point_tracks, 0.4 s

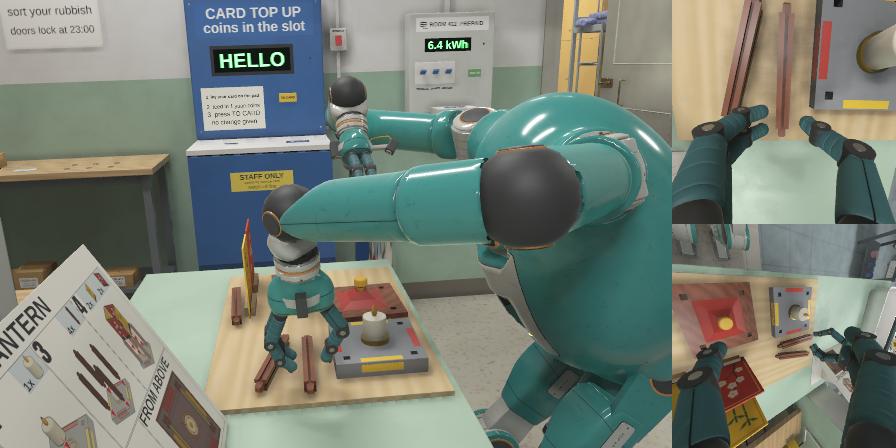R 48 -30 1023, 11 94 -32, 10 -33 -94, 126, tips 0 -74 146, 12 73 146, -12 73 146. L -40 189 820, 7 87 50, 99 -10 5, 34, tips 0 26 146, 12 -25 146, -12 -25 146. Base. Camera 464, -3 -96 -27
0: (353.5, 146.7, 1.061)
1: (355.9, 220.0, 1.092)
2: (367.6, 191.2, 0.955)
3: (0.000, -0.074, 0.146)
4: (0.012, 0.073, 0.146)
5: (-0.012, 0.073, 0.146)
10: (299.3, 286.7, 0.761)
11: (325.9, 351.9, 0.821)
12: (288.8, 356.2, 0.819)
13: (0.000, 0.026, 0.146)
14: (0.012, -0.025, 0.146)
15: (-0.012, -0.025, 0.146)
base: (0.000, 0.000, 0.000)

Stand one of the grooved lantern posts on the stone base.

0: (353.5, 146.8, 1.061)
1: (355.9, 220.1, 1.092)
2: (367.5, 191.4, 0.955)
4: (0.012, 0.072, 0.146)
10: (299.3, 297.1, 0.764)
11: (323.9, 361.4, 0.825)
12: (290.7, 365.3, 0.823)
13: (0.000, 0.022, 0.146)
14: (0.012, -0.021, 0.146)
15: (-0.012, -0.021, 0.146)
